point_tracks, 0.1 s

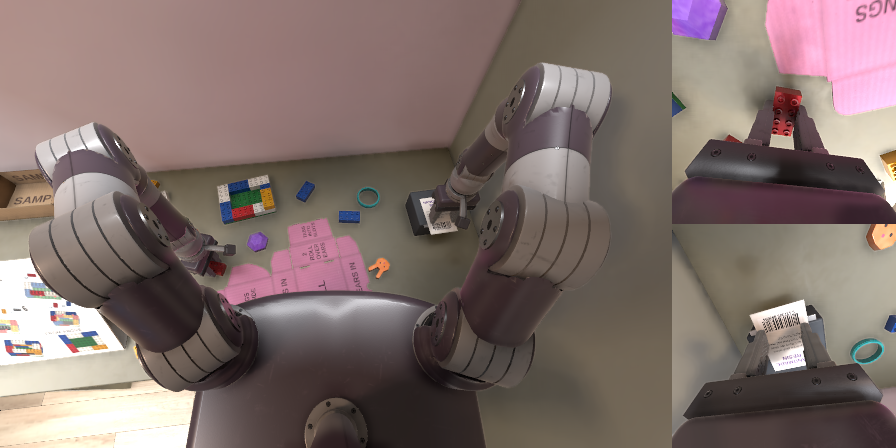R 288 -20 842, 0 46 89, -100 5 -3, 46. L -342 118 865, -1 45 90, -22 87 -44, 30. Base. Head 0 63. Camera 843, 0 -45 -89
0: (457.7, 191.4, 0.735)
1: (454.2, 215.0, 0.843)
2: (429.9, 216.3, 0.841)
10: (194.3, 249.7, 0.758)
11: (207.9, 274.2, 0.854)
12: (215.0, 257.3, 0.876)
base: (0.000, 0.000, 0.000)
head: (-0.001, 1.099)

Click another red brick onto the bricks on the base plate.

0: (457.6, 191.3, 0.735)
1: (454.1, 215.0, 0.843)
2: (429.8, 216.2, 0.841)
10: (191.7, 247.1, 0.744)
11: (206.6, 270.7, 0.843)
12: (212.4, 257.0, 0.860)
